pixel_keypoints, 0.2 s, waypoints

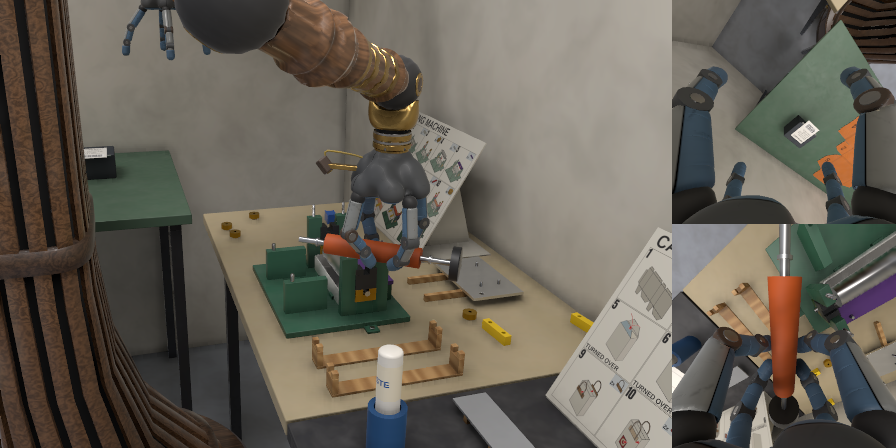R 82 52 1114, -2 94 35, 88 -15 45, 37, tips 0 -30 177, 28 3 176, 4 27 176, -27 -4 176. L -473 -489 1897, -3 94 35, 31 34 -89, 195, tips 0 110 179, 110 0 179, 0 -110 179, -110 0 179. Base. Camera 605, 2 -94 -35

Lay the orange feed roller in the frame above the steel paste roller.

R546420519532524524555520513t501515492i480484489m486480489r520514489 L329172500335245500328232500 B500500500
